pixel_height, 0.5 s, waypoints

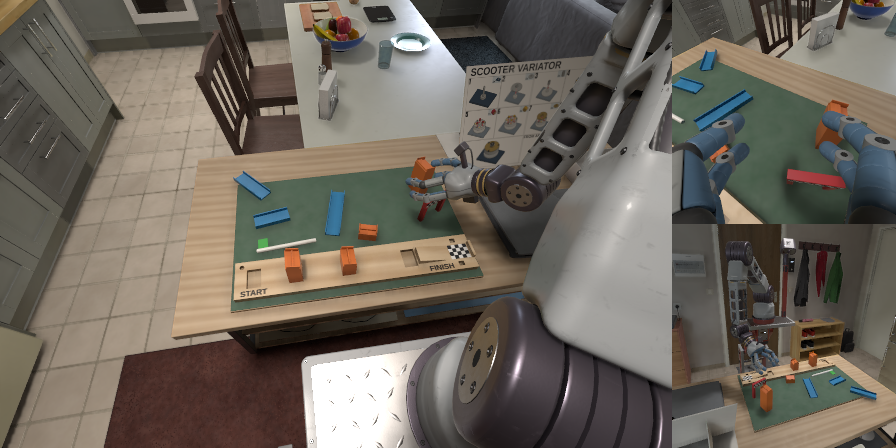R 231 560 533, -53 58 62, 76 0 65, 80, tips 19 -48 146, 18 48 147, -18 48 146, -18 -48 147. Base. Head -8 55. Camera 736, 0 82 57, 100 0 0

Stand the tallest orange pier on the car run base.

R439162169502526500501t500501500m500500500r500500500
